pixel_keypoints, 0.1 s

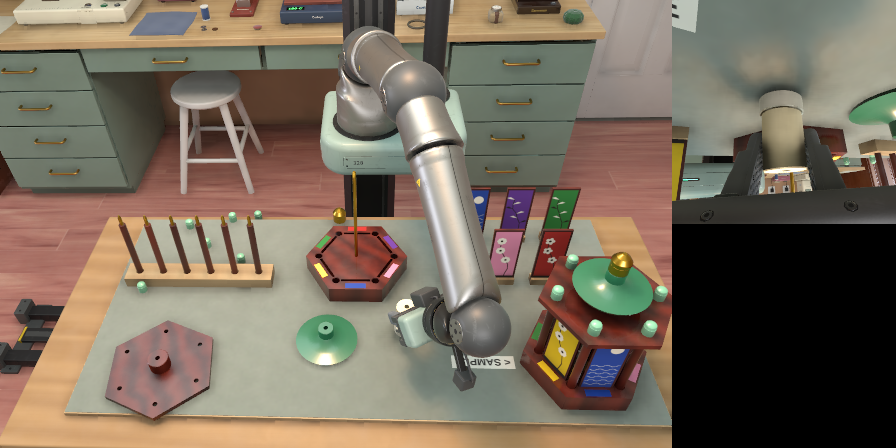R 116 147 965, -32 6 95, -89 34 -32, 33. Camera 820, -4 -74 -67

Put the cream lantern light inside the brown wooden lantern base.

R603628486574616483563623493
